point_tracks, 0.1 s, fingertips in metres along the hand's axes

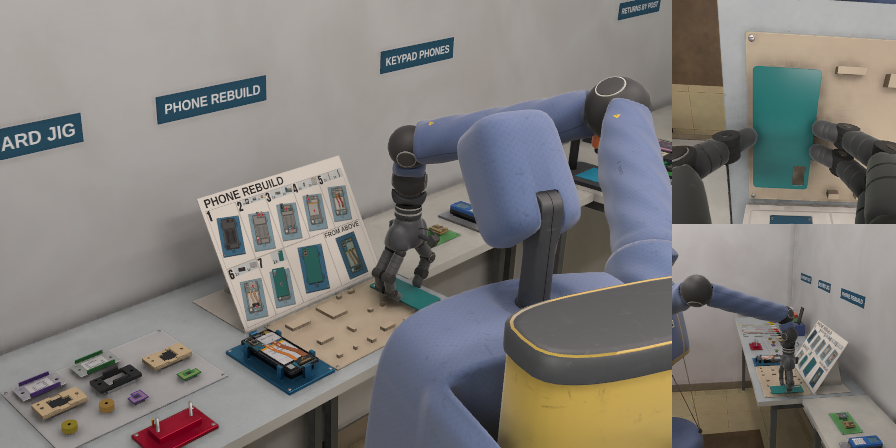R 157 146 1961, -1 92 40, -73 26 -63, 62, tips 0 -43 169, 15 41 170, -15 42 171. Base. Camera 935, 1 -92 -40
0: (405.9, 238.9, 1.914)
1: (415.8, 281.2, 1.987)
2: (391.4, 292.3, 1.936)
3 thumb: (0.000, -0.043, 0.169)
4 index: (0.015, 0.041, 0.170)
5 middle: (-0.015, 0.042, 0.171)
base: (0.000, 0.000, 0.000)

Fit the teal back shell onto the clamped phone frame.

0: (406.1, 239.5, 1.915)
1: (416.0, 281.8, 1.988)
2: (391.5, 292.9, 1.937)
3 thumb: (0.000, -0.042, 0.168)
4 index: (0.015, 0.042, 0.171)
